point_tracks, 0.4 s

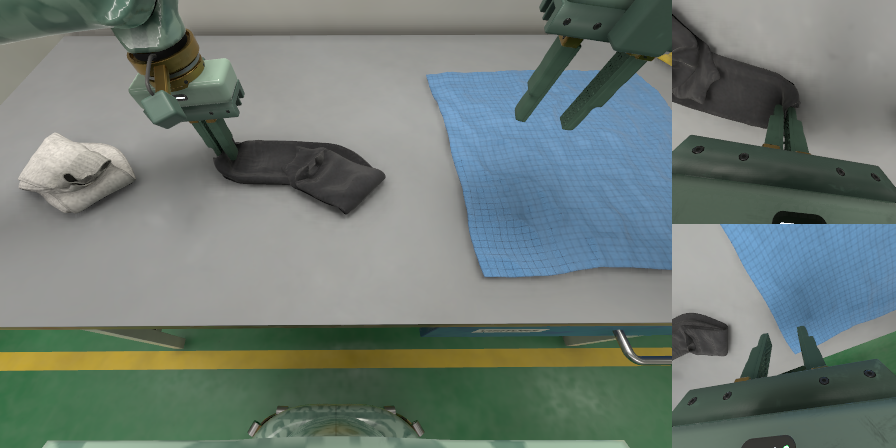R 218 -116 279, -2 50 86, 97 23 -11, 36. L -165 -110 413, 11 49 86, -99 5 9, 4. Base. Head 0 60. Camera 472, 0 -50 -87
0: (680.3, -51.9, 0.176)
1: (520.8, 104.2, 0.282)
2: (578.1, 114.5, 0.276)
10: (177.2, 72.5, 0.309)
11: (217.7, 150.2, 0.414)
12: (232.9, 149.0, 0.412)
base: (0.000, 0.000, 0.000)
head: (-0.001, 1.048)

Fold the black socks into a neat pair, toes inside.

0: (680.2, -51.7, 0.176)
1: (520.7, 104.3, 0.282)
2: (578.0, 114.6, 0.276)
10: (175.2, 51.6, 0.290)
11: (216.7, 138.7, 0.394)
12: (230.2, 138.0, 0.393)
head: (-0.001, 1.046)
